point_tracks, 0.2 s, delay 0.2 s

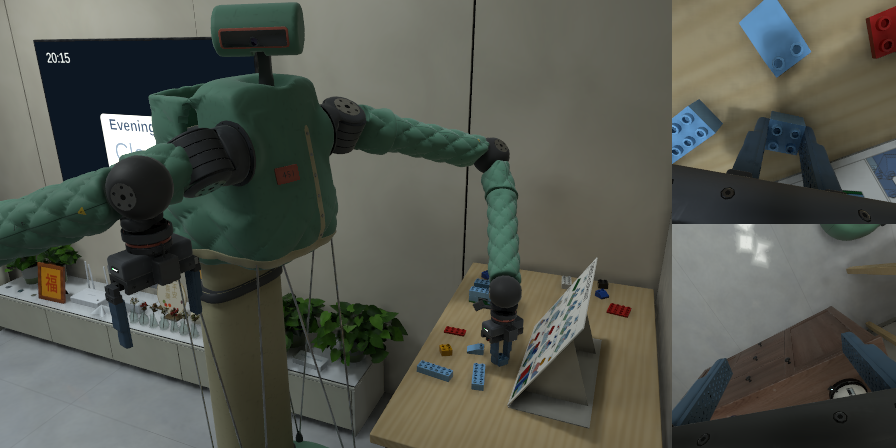R -259 145 867, 4 93 36, 65 -29 70, 110. L 464 377 1643, 4 93 36, 90 -19 39, 30. Base. Camera 970, -4 -93 -35
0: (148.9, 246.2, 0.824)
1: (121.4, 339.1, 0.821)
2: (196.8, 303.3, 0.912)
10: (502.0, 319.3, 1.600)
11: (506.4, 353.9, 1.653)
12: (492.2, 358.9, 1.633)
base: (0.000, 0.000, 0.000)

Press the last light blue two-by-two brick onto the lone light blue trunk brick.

0: (149.0, 246.2, 0.824)
1: (121.4, 338.9, 0.821)
2: (196.8, 303.3, 0.912)
10: (502.2, 297.9, 1.622)
11: (504.8, 333.0, 1.674)
12: (494.1, 337.1, 1.656)
base: (0.000, 0.000, 0.001)
